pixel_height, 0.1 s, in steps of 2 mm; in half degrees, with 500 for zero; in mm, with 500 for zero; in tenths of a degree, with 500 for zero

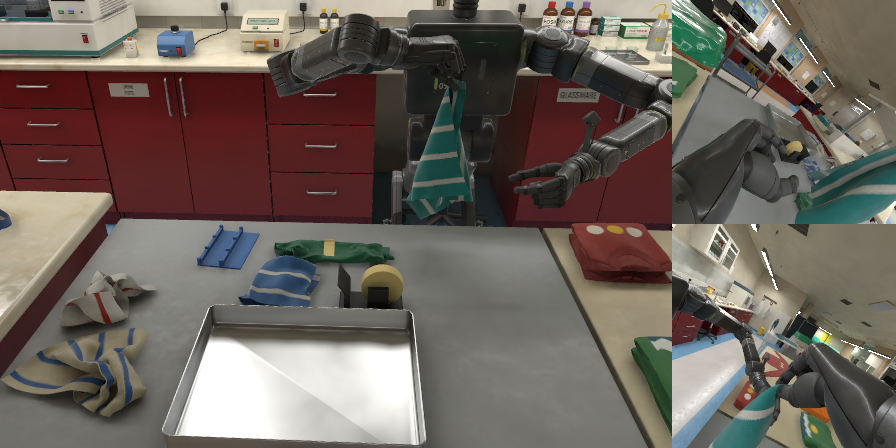R 235 329 1105, 57 81 16, 82 -58 -1, 0, tips 14 42 125, 18 52 126, 7 45 63, -10 43 56, -22 42 51. L 373 525 1055, -99 15 5, 5 0 100, 23, tips 15 -21 124, 15 -73 126, 6 -43 74, -10 -40 66, -22 -39 60. Base. Camera 1520, 0 51 86, 100 0 0

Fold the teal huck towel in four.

Rt503516494i502484493m500500500r500500500l500500500 L515183498499501500499t500500500i500500500m500499500r499500500l500500500 B500500500
